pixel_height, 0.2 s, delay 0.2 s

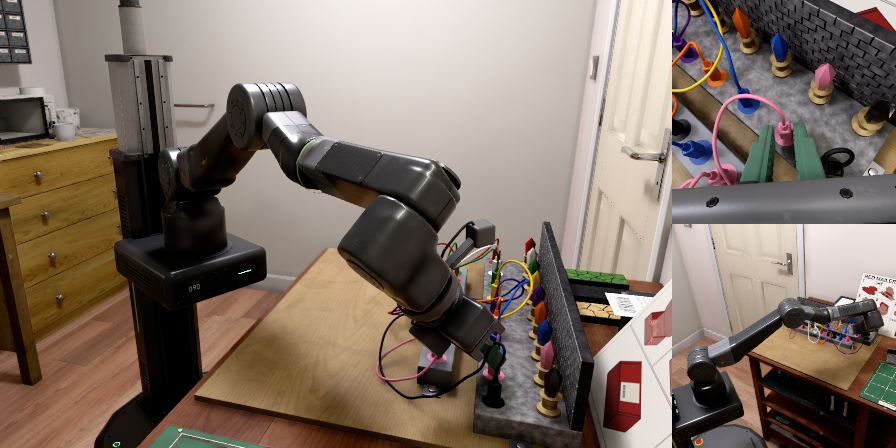R 185 338 551, 61 73 32, 46 0 -89, 17. Camera 407, 0 30 95, 100 0 0

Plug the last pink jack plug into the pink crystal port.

R468295149494500511500
